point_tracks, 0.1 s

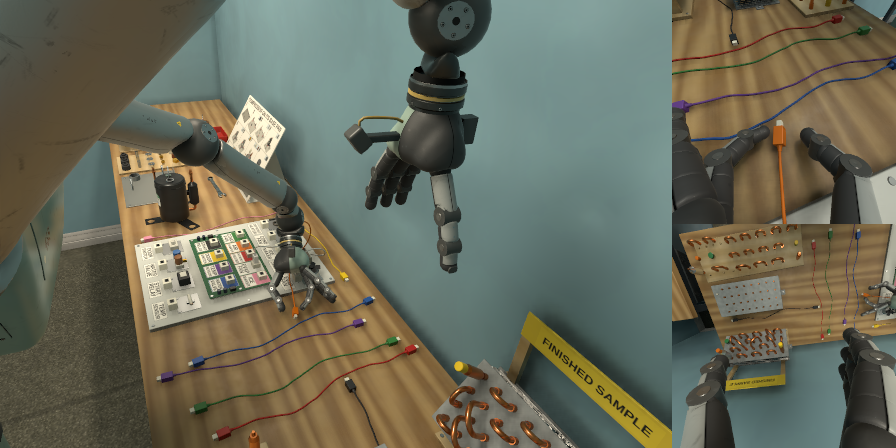R 96 -1 550, -5 85 53, -38 -50 78, 126, tips 0 -75 145, 23 74 147, 0 74 147, -23 74 147. L -109 204 1136, 6 94 -32, -100 5 -4, 35, tips 0 28 146, 23 -103 129, 0 -24 147, -23 -101 131. Base. Camera 807, 5 -85 -53
0: (429.1, 128.7, 0.487)
1: (447.6, 255.9, 0.493)
2: (385.8, 195.3, 0.607)
3: (0.000, -0.075, 0.145)
4: (0.023, 0.074, 0.147)
5: (0.000, 0.074, 0.147)
6: (-0.023, 0.074, 0.147)
10: (290.4, 257.5, 1.175)
11: (281.1, 304.0, 1.135)
12: (302.7, 302.7, 1.137)
13: (0.000, 0.028, 0.146)
14: (0.023, -0.103, 0.129)
15: (0.000, -0.024, 0.147)
16: (-0.023, -0.101, 0.131)
base: (0.000, 0.000, 0.000)

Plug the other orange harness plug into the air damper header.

0: (428.6, 128.7, 0.487)
1: (447.2, 255.9, 0.493)
2: (385.5, 195.4, 0.607)
10: (286.2, 252.1, 1.166)
11: (281.3, 299.3, 1.126)
12: (302.0, 296.5, 1.133)
13: (0.000, 0.026, 0.145)
16: (-0.023, -0.103, 0.128)
